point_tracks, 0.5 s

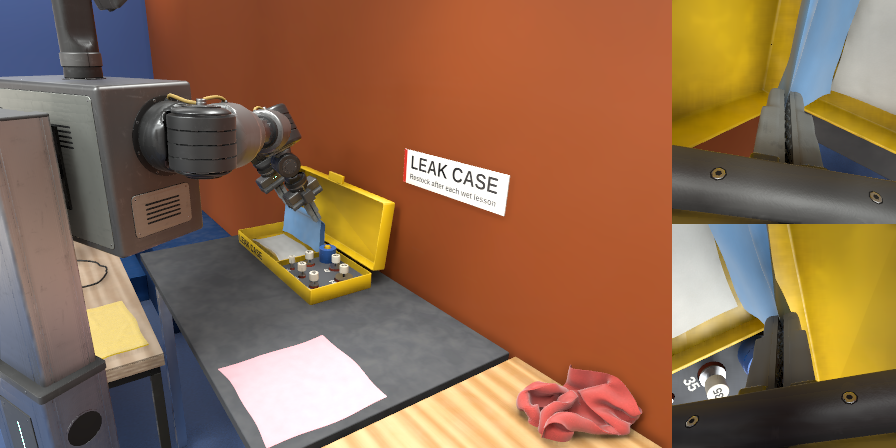R -63 -23 1490, 40 74 54, 75 -60 27, 2. L -172 -84 1655, 40 74 54, -75 60 -27, 2. Base. Camera 1427, 1 -94 -34
0: (298.1, 185.9, 1.426)
1: (312.2, 217.9, 1.487)
2: (317.7, 213.7, 1.493)
10: (269.3, 171.4, 1.591)
11: (283.2, 200.8, 1.652)
12: (288.2, 197.0, 1.658)
base: (0.000, 0.000, 0.000)

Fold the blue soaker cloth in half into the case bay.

0: (298.1, 185.9, 1.426)
1: (312.6, 217.8, 1.487)
2: (317.5, 214.0, 1.493)
10: (269.5, 171.7, 1.591)
11: (283.6, 200.8, 1.653)
12: (288.1, 197.4, 1.658)
